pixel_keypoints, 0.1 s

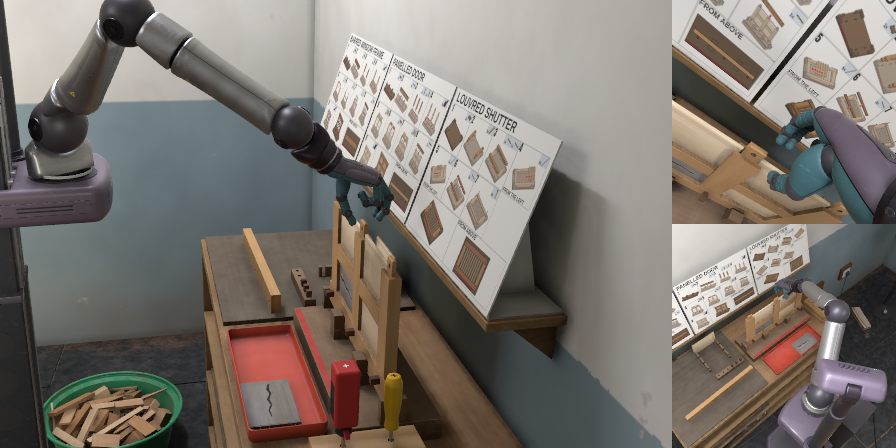R 56 -16 1538, 15 91 38, 95 -23 19, 36, tips 15 21 124, 23 72 125, 6 73 125, -10 40 66, -21 40 59. Camera 1653, 3 -94 -35

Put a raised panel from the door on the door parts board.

R508388540507476540530467538t500500500i499500500m500500500r500499500l500500500
